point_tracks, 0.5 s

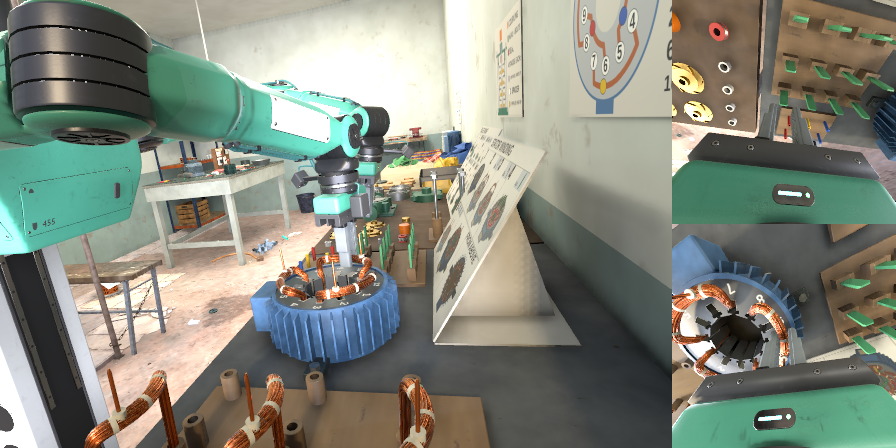R 23 60 686, 13 96 24, 47 -27 84, 13. L 76 -32 941, -1 97 26, -23 25 -94, 21. Base. Camera 1122, -13 -96 -23
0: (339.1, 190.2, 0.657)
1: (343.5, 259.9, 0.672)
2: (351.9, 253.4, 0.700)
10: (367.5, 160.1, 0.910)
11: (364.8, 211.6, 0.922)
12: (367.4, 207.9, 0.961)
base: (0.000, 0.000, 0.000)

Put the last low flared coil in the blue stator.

0: (339.2, 190.9, 0.657)
1: (340.6, 262.9, 0.663)
2: (354.6, 252.0, 0.709)
10: (367.6, 160.1, 0.910)
11: (364.9, 211.7, 0.922)
12: (367.4, 207.9, 0.961)
